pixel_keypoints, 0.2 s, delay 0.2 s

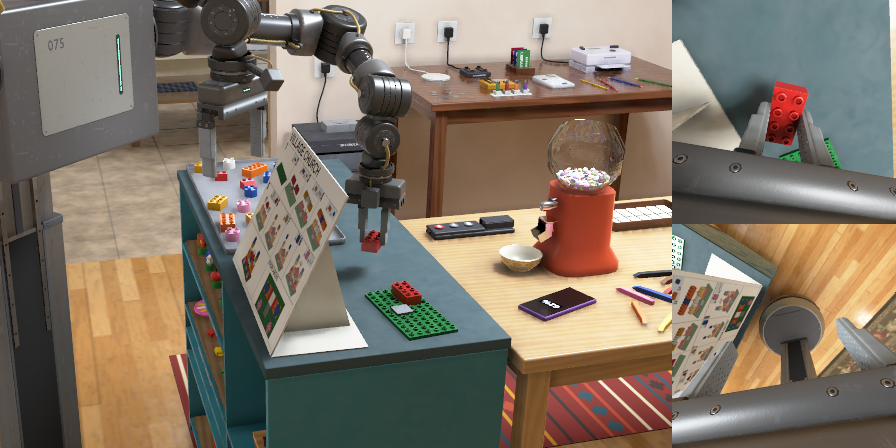R -151 -98 1476, -2 93 36, -51 30 -81, 110. L 75 26 1971, -2 93 36, 95 13 -28, 30. Base. Camera 803, 2 -93 -36

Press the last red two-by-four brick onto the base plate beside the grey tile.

R396282500 L563459450565548455555548448 B500500500
